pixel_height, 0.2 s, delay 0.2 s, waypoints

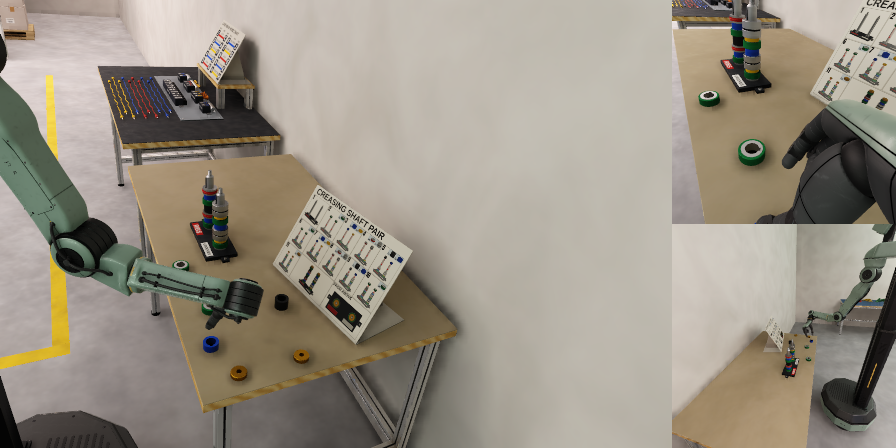R -187 852 934, -45 88 16, 31 -1 95, 38, tips 20 17 149, 19 96 150, 8 52 89, -13 48 80. Base. Camera 947, 7 51 86, 99 -13 0

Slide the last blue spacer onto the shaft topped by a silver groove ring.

R223324082500503504501t500500500i500499500m500500500r500500500 B500500500
